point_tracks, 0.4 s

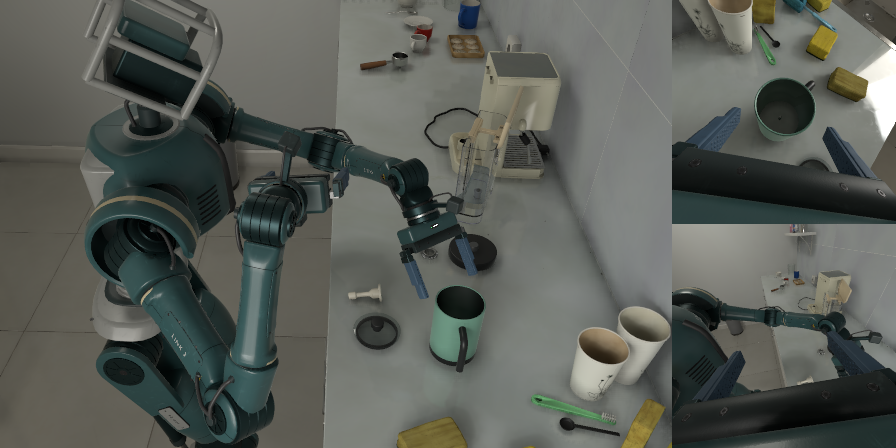R -46 -74 1019, 20 -33 92, 97 -3 -23, 110. L 210 107 1217, 36 93 2, -84 33 -43, 110. Base. Camera 986, 1 -79 -62
0: (285.2, 198.2, 0.909)
1: (267.1, 178.0, 1.034)
2: (346.3, 174.4, 1.005)
10: (423.9, 220.1, 1.215)
11: (419.4, 292.3, 1.189)
12: (472.0, 267.2, 1.245)
base: (0.000, 0.000, 0.000)

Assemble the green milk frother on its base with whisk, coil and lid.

0: (285.1, 198.1, 0.909)
1: (267.0, 177.9, 1.034)
2: (346.2, 174.3, 1.005)
10: (422.1, 226.3, 1.210)
11: (421.1, 299.1, 1.183)
12: (470.9, 271.2, 1.245)
